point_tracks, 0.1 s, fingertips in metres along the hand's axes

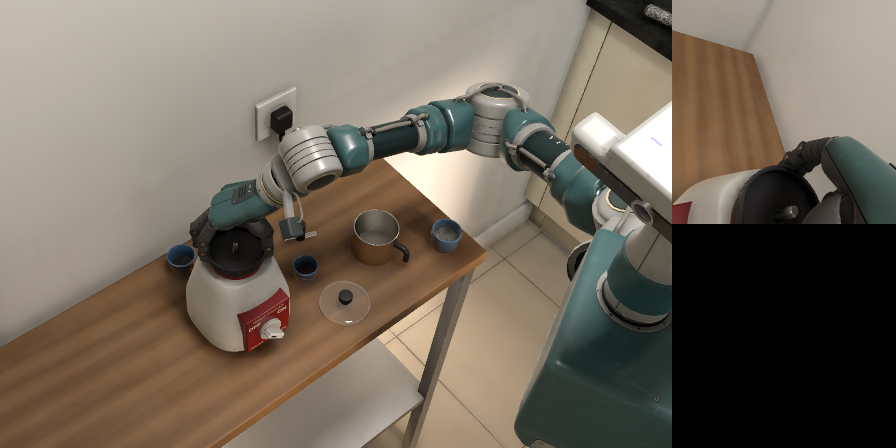R -151 40 1286, -6 63 78, -100 -6 -2, 80, tips 11 0 124, 26 94 125, 9 97 125, -10 43 56, -22 42 50. Base. Camera 2074, 6 -62 -78
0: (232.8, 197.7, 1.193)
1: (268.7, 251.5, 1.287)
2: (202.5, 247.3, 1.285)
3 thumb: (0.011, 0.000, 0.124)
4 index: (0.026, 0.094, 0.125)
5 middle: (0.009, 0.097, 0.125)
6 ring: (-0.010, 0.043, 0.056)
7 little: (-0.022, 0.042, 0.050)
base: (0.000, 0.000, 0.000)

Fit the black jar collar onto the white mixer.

0: (231.8, 197.6, 1.197)
1: (263.9, 250.9, 1.291)
2: (206.7, 247.1, 1.290)
3 thumb: (0.010, 0.000, 0.124)
4 index: (0.025, 0.094, 0.125)
5 middle: (0.009, 0.097, 0.126)
7 little: (-0.021, 0.041, 0.051)
